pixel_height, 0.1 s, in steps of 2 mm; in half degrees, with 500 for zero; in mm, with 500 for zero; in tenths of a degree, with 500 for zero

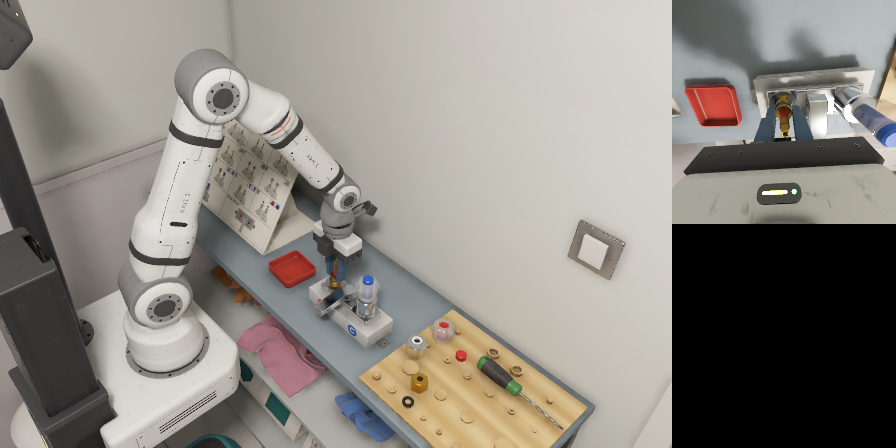R 20 925 1000, -1 100 0, 66 0 -75, 23. Base. Camera 1873, 1 62 79, 100 -2 0

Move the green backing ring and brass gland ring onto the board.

R335265484500500500477 B500500500
